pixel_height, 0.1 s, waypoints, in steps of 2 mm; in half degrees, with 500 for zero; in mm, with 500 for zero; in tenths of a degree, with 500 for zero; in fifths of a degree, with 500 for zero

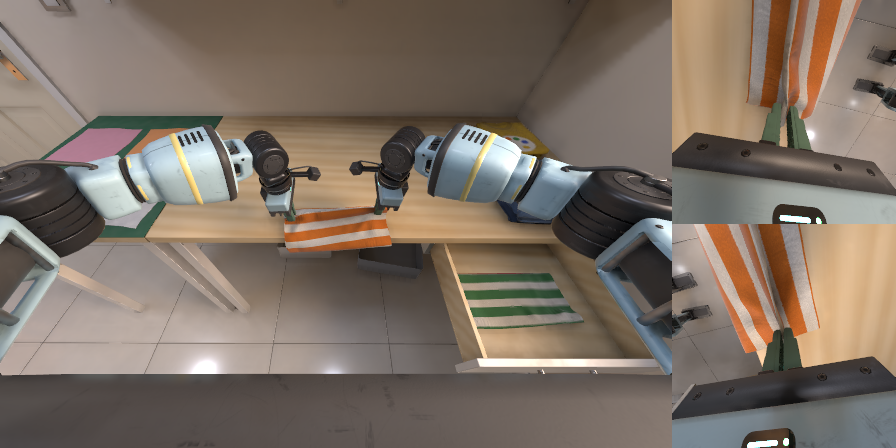R 118 464 421, -8 99 13, 0 -13 99, 2. L -123 465 403, 7 99 12, -1 12 -99, 10. Base. Head 0 52. Camera 1302, 0 78 62, 100 0 0

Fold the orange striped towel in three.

R375204414498500500498 L291209414504500500495 E499500
